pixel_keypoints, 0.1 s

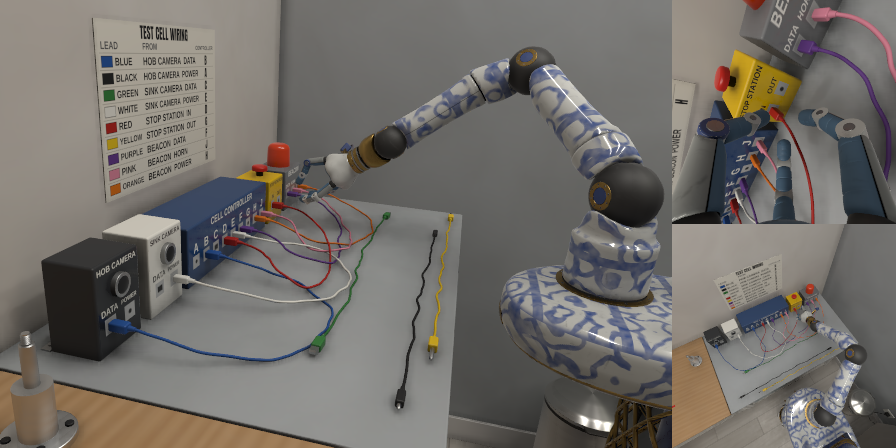R -74 -83 1322, -79 40 47, 48 88 5, 38, tips 0 -27 146, 24 14 146, -23 14 146. Base. Camera 433, 7 -95 -32

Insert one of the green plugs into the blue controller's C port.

R518417494479430511490466506t500500500i501500500m499500500 B500500500
